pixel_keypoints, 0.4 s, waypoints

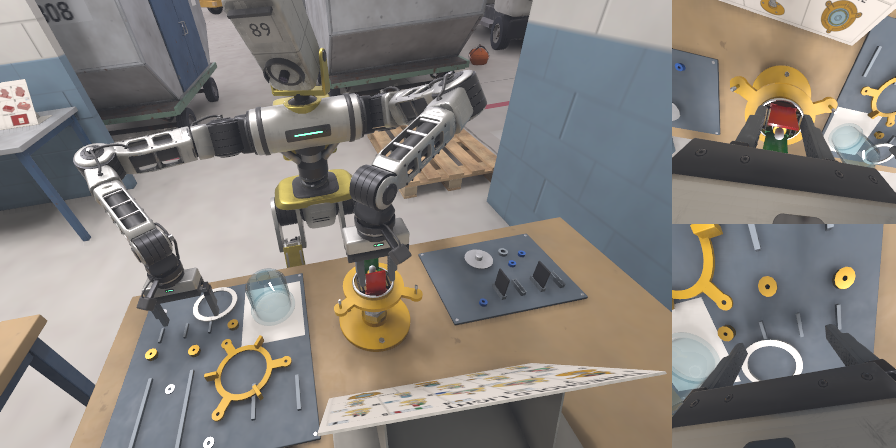R -350 219 785, 13 82 55, -98 19 -6, 110. L 80 104 648, 10 78 62, -98 18 -6, 49. Base. Camera 676, -10 -77 -63

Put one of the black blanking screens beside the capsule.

L538492474522569477557560477 B500500500
